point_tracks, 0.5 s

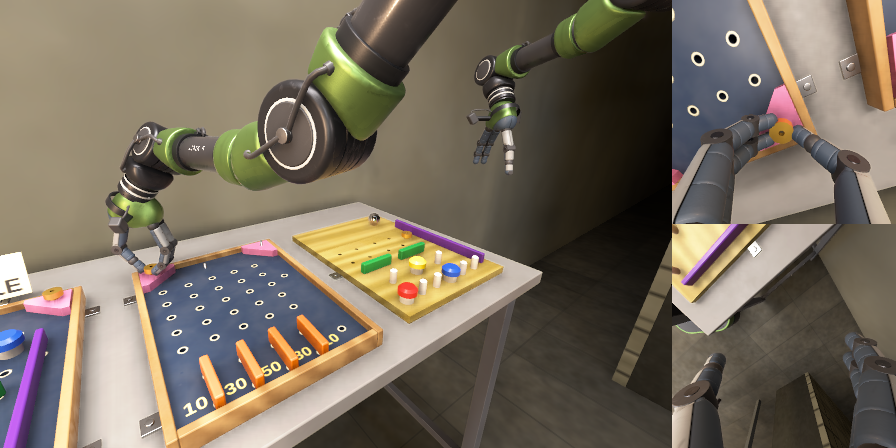R 420 -162 836, 0 93 36, -5 -36 93, 126, tips 0 -75 146, 12 74 147, -12 74 147. L -368 82 619, 0 93 36, -100 4 -8, 14, tips 0 16 144, 12 -15 146, -12 -16 146. Base. Camera 336, 0 -93 -36
0: (500.9, 114.7, 0.793)
1: (507.9, 167.6, 0.767)
2: (479.2, 157.8, 0.904)
3: (0.000, -0.075, 0.146)
4: (0.012, 0.074, 0.147)
5: (-0.012, 0.074, 0.147)
10: (134.1, 206.7, 0.575)
11: (139.3, 264.9, 0.617)
12: (157.6, 264.0, 0.620)
13: (0.000, 0.016, 0.144)
14: (0.012, -0.015, 0.146)
15: (-0.012, -0.016, 0.146)
base: (0.000, 0.000, 0.000)

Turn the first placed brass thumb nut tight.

0: (501.1, 114.8, 0.793)
1: (508.1, 167.7, 0.767)
2: (479.4, 157.9, 0.904)
10: (134.8, 205.8, 0.575)
11: (144.6, 263.0, 0.621)
12: (152.9, 264.4, 0.616)
13: (0.000, -0.012, 0.128)
14: (0.012, 0.007, 0.136)
15: (-0.012, 0.007, 0.136)
